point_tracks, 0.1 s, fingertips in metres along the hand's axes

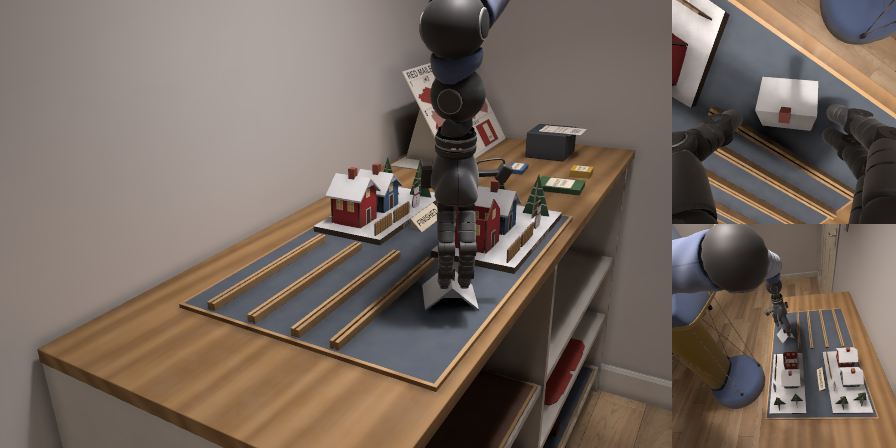R 184 50 1019, 5 88 47, -6 47 -88, 96, tips 0 -60 177, 15 58 178, -15 58 178. Base. Camera 513, -4 -93 -37
0: (453.0, 186.2, 0.963)
1: (446.7, 236.8, 1.070)
2: (453.6, 274.1, 0.968)
3 thumb: (0.000, -0.060, 0.177)
4 index: (0.015, 0.058, 0.178)
5 middle: (-0.015, 0.058, 0.178)
base: (0.000, 0.000, 0.000)

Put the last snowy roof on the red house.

0: (452.9, 194.0, 0.966)
1: (446.5, 243.5, 1.074)
2: (453.6, 281.7, 0.971)
3 thumb: (0.000, -0.061, 0.177)
4 index: (0.015, 0.059, 0.178)
5 middle: (-0.015, 0.059, 0.178)
